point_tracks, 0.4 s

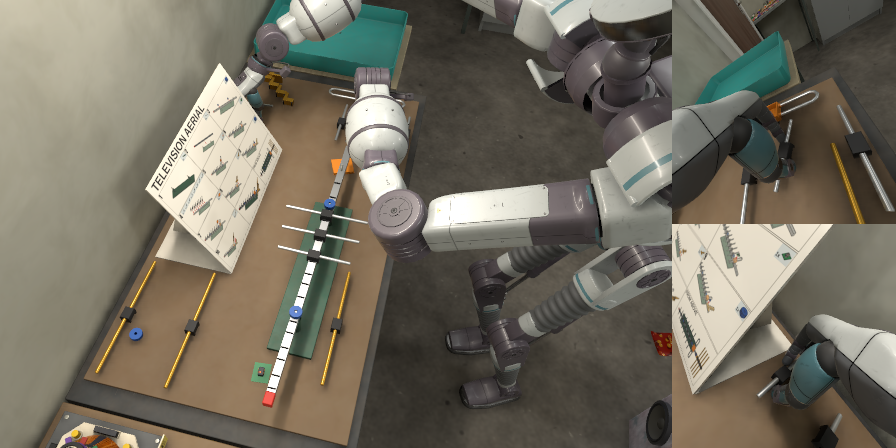R -262 -278 1548, 2 71 70, -92 29 -27, 25, tips 22 26 153, 22 89 155, 9 54 93. L 100 -306 1586, -5 60 80, 0 80 -60, 19, tips 21 -30 153, 23 -85 155, 9 -55 93. Base. Camera 1119, 5 -59 -80
0: (237.1, 88.9, 1.464)
1: (250.9, 124.2, 1.554)
2: (235.8, 128.0, 1.542)
3: (0.022, 0.026, 0.153)
4: (0.022, 0.089, 0.155)
5: (0.009, 0.054, 0.093)
10: (373.4, 85.9, 1.490)
11: (369.4, 123.2, 1.575)
12: (368.9, 114.0, 1.598)
13: (0.021, -0.030, 0.153)
14: (0.023, -0.085, 0.155)
15: (0.009, -0.055, 0.093)
base: (0.000, 0.000, 0.000)

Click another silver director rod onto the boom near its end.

0: (237.2, 89.3, 1.464)
1: (250.9, 124.5, 1.554)
2: (235.8, 128.3, 1.542)
3: (0.021, 0.027, 0.153)
10: (373.2, 86.0, 1.490)
11: (368.9, 120.8, 1.581)
12: (369.3, 116.1, 1.593)
13: (0.025, -0.061, 0.144)
14: (0.028, -0.054, 0.144)
15: (0.009, -0.054, 0.089)
